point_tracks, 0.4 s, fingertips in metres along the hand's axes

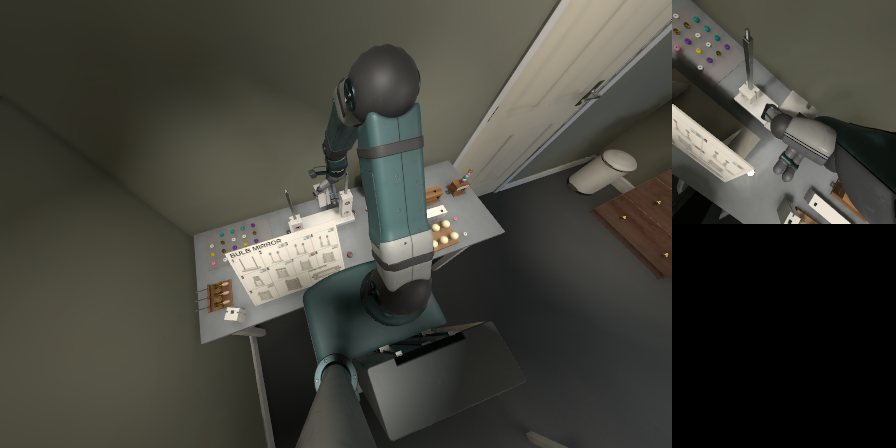R -2 -76 840, 19 90 39, -23 -35 91, 0, tips 79 73 75, 20 40 113, 5 40 110. Base. Head -18 62. Camera 1028, 0 -47 -88
0: (328.0, 170.9, 0.793)
1: (335.1, 203.3, 0.831)
2: (333.9, 201.9, 0.849)
3 thumb: (0.079, 0.073, 0.075)
4 index: (0.020, 0.040, 0.113)
5 middle: (0.005, 0.040, 0.110)
base: (0.000, 0.000, 0.000)
head: (-0.312, 1.082)

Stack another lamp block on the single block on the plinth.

0: (316.7, 163.5, 0.771)
1: (330.5, 194.8, 0.814)
2: (328.2, 193.9, 0.832)
3 thumb: (0.054, 0.085, 0.071)
4 index: (0.020, 0.038, 0.112)
